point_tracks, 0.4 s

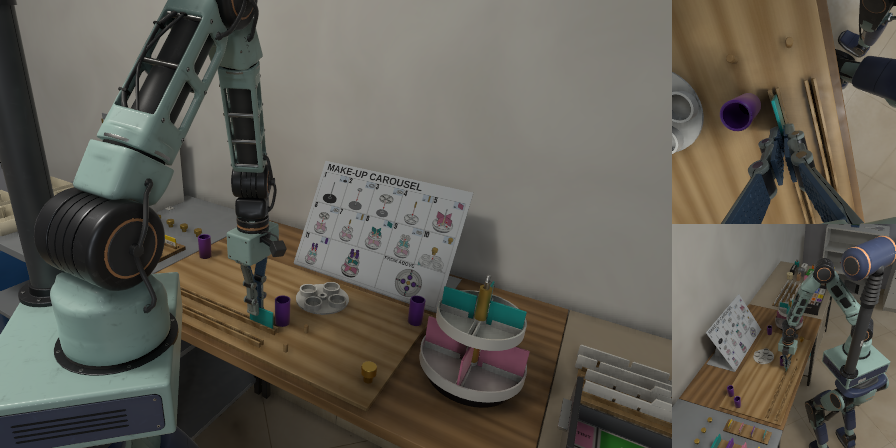R -173 173 1013, -4 92 40, -50 33 -80, 3. Base. Camera 639, 5 -91 -40
0: (253.0, 254.0, 0.965)
1: (257.9, 301.1, 1.022)
2: (251.0, 306.1, 1.003)
base: (0.000, 0.000, 0.000)

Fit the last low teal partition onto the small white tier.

0: (253.0, 246.7, 0.958)
1: (257.4, 294.9, 1.014)
2: (251.4, 299.1, 0.998)
